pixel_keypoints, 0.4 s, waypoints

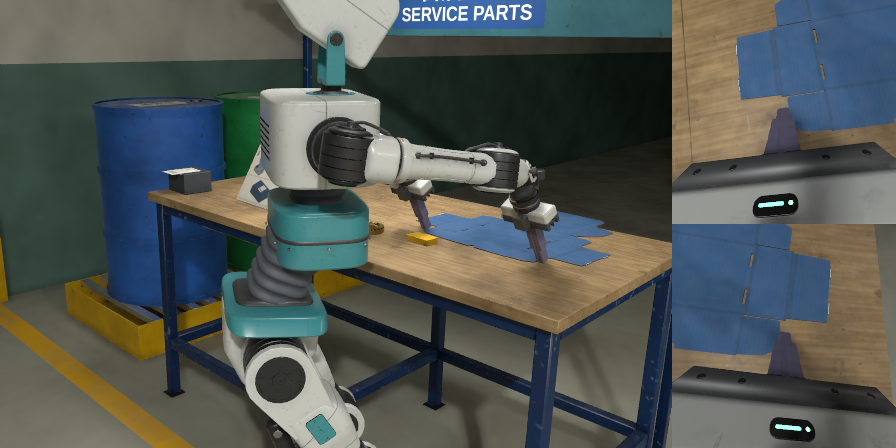R 518 81 1722, 38 76 53, 64 20 -74, 0. L 263 0 2012, 36 76 54, 64 22 -73, 0. Base. Camera 542, 1 -96 -26

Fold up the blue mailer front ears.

R688475503697529502704532502 L580440491594488492587485495 B500500500
